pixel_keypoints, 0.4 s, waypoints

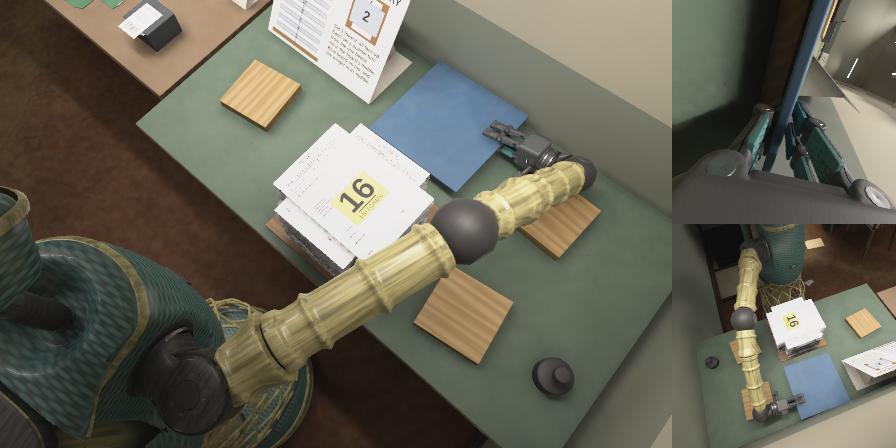R 416 -238 1251, -67 -52 53, -26 -51 -82, 16. Base. Camera 1160, -7 -35 -93

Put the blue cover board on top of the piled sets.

R706384463664353452664345461 B500500500
